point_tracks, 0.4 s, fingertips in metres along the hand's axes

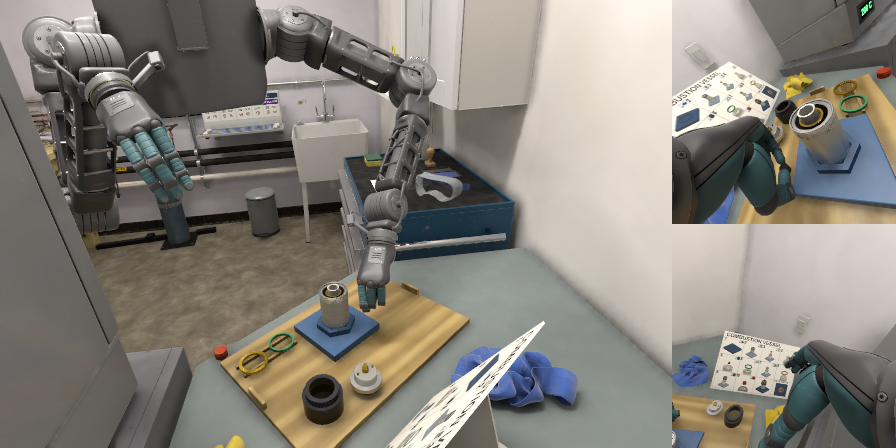R -225 -65 541, 40 82 41, 42 23 -88, 96, tips 15 -12 123, 21 106 124, 4 106 125, -13 107 122. L 73 180 805, 4 93 36, 29 -35 89, 2, tips 17 -33 106, 18 -58 108, 6 -43 70, -10 -41 63. Base. Camera 589, -7 -90 -43
0: (126.6, 98.3, 0.492)
1: (176.6, 173.4, 0.592)
2: (181.3, 183.3, 0.490)
3 thumb: (0.015, -0.012, 0.123)
4 index: (0.021, 0.106, 0.124)
5 middle: (0.004, 0.106, 0.125)
6 ring: (-0.013, 0.107, 0.122)
10: (368.2, 256.3, 0.762)
11: (369.9, 303.9, 0.815)
12: (367.7, 309.6, 0.795)
13 thumb: (0.017, -0.033, 0.106)
14 index: (0.018, -0.058, 0.108)
15 middle: (0.006, -0.043, 0.070)
16 ring: (-0.010, -0.041, 0.063)
base: (0.000, 0.000, 0.000)

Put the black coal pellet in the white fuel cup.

0: (126.6, 98.2, 0.492)
1: (176.6, 173.3, 0.592)
2: (181.3, 183.3, 0.490)
10: (347.2, 227.0, 0.737)
11: (350.3, 278.3, 0.789)
12: (349.4, 283.3, 0.770)
14 index: (0.018, -0.056, 0.107)
15 middle: (0.006, -0.043, 0.071)
16 ring: (-0.010, -0.041, 0.062)
